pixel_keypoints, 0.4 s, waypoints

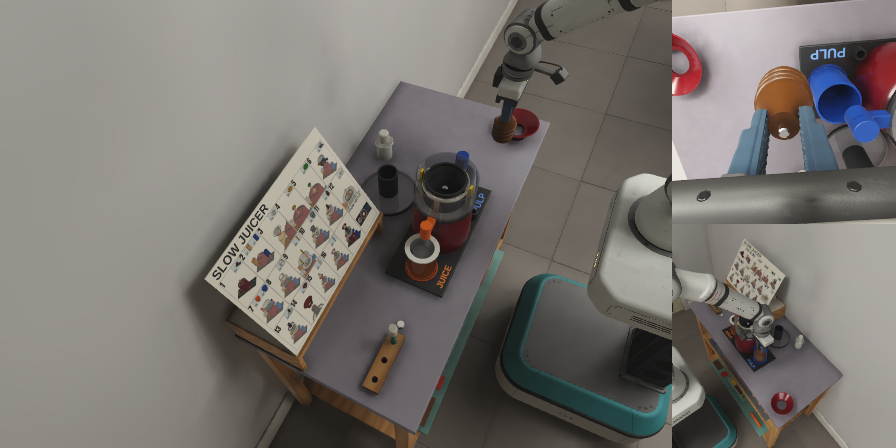R 408 -266 1167, 12 52 84, -47 78 -41, 23. Camera 1177, -12 -53 -84

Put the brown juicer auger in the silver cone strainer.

R647282403641338410637353412
